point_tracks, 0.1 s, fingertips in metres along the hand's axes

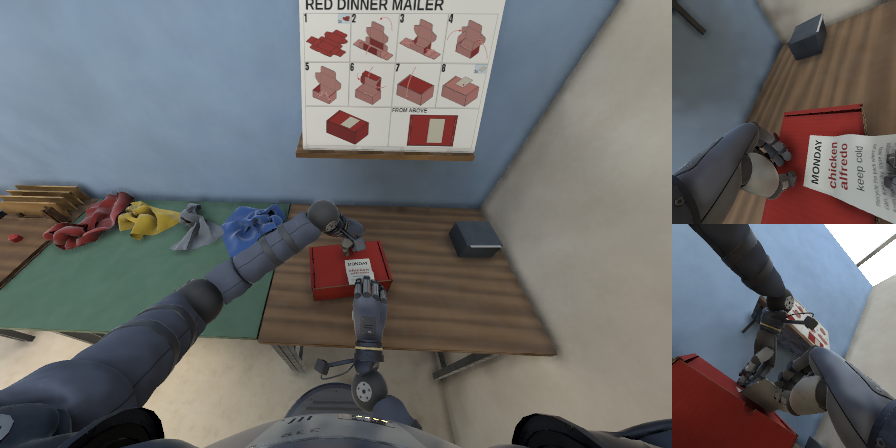R 68 159 588, 9 -42 90, -3 -91 -42, 0, tips 16 42 124, 22 53 125, 4 54 125, -13 49 121, -28 51 109. L 45 80 694, -6 71 70, -72 46 -52, 15, tips 15 -32 125, 21 -62 125, 4 -62 125, -13 -62 122, -28 -65 109. Base. Head 1 49. Camera 1544, 0 -66 -75
0: (361.3, 320.5, 0.480)
1: (360.7, 286.4, 0.592)
2: (360.8, 280.3, 0.584)
3 thumb: (0.016, 0.042, 0.124)
4 index: (0.022, 0.053, 0.125)
5 middle: (0.004, 0.054, 0.125)
6 ring: (-0.013, 0.049, 0.121)
7 little: (-0.028, 0.051, 0.109)
10: (354.2, 221.1, 0.610)
11: (345.5, 251.7, 0.685)
12: (353.3, 245.8, 0.703)
13 thumb: (0.015, -0.032, 0.125)
14 index: (0.021, -0.062, 0.125)
15 middle: (0.004, -0.062, 0.125)
16 ring: (-0.013, -0.062, 0.122)
17 little: (-0.028, -0.065, 0.109)
base: (0.000, 0.000, 0.000)
head: (0.012, 0.850)

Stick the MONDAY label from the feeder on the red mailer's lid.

0: (361.0, 320.2, 0.478)
1: (360.4, 286.0, 0.591)
2: (360.5, 280.0, 0.582)
3 thumb: (0.016, 0.052, 0.120)
4 index: (0.021, 0.046, 0.122)
5 middle: (0.004, 0.050, 0.123)
6 ring: (-0.012, 0.049, 0.122)
10: (353.1, 222.4, 0.614)
11: (344.1, 252.8, 0.688)
12: (351.9, 247.0, 0.707)
13 thumb: (0.015, -0.032, 0.124)
14 index: (0.020, -0.063, 0.126)
base: (0.000, 0.000, 0.001)
head: (0.009, 0.850)
